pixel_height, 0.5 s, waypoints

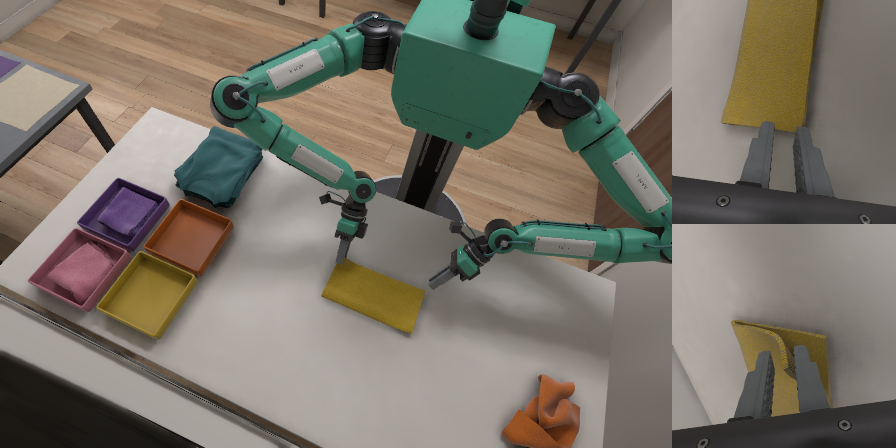R 56 1008 477, -20 76 -62, 31 65 70, 18. L 302 992 401, -66 67 -33, 31 64 70, 18. Base. Camera 1049, 3 86 50, 100 -4 0

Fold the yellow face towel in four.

R346242067501498500500 L445271084501500499500 B500500500
